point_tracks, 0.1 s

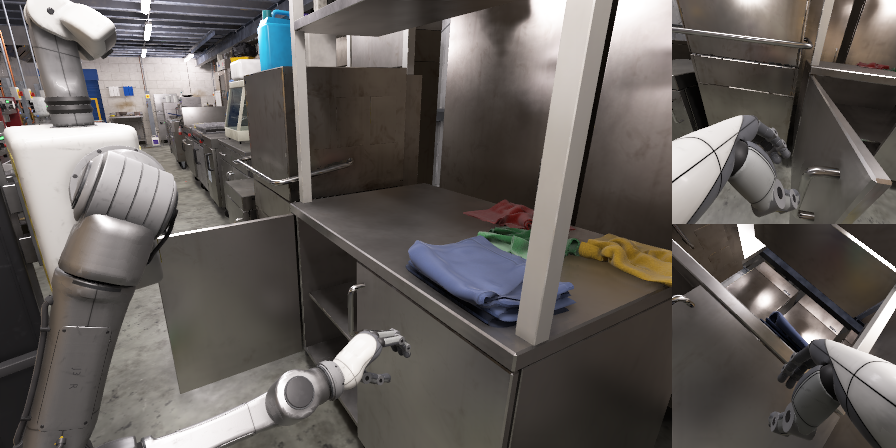R 110 281 766, 70 46 55, 43 -88 18, 43, tips 14 21 134, 25 80 136, 6 80 136, -11 81 131. L -671 74 1439, 52 84 -15, -63 26 -73, 45, tips 14 -20 134, 25 -81 135, 6 -82 135, -11 -82 131. Base. Camera 1280, -2 -95 -32
0: (348.9, 344.9, 0.701)
1: (382.9, 376.2, 0.761)
2: (395.6, 346.9, 0.772)
3: (0.014, 0.021, 0.134)
4: (0.025, 0.080, 0.136)
5: (0.006, 0.080, 0.136)
6: (-0.011, 0.081, 0.131)
10: (145.3, 215.9, 1.457)
11: (150.8, 245.0, 1.416)
12: (167.5, 239.8, 1.463)
13: (0.014, -0.020, 0.134)
14: (0.025, -0.081, 0.135)
15: (0.006, -0.082, 0.135)
16: (-0.011, -0.082, 0.131)
base: (0.000, 0.000, 0.000)

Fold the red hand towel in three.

0: (349.1, 342.7, 0.699)
1: (383.1, 374.2, 0.759)
2: (395.8, 344.8, 0.770)
4: (0.025, 0.081, 0.135)
10: (144.8, 214.7, 1.455)
11: (150.4, 243.7, 1.414)
12: (167.1, 238.6, 1.461)
13: (0.013, -0.020, 0.134)
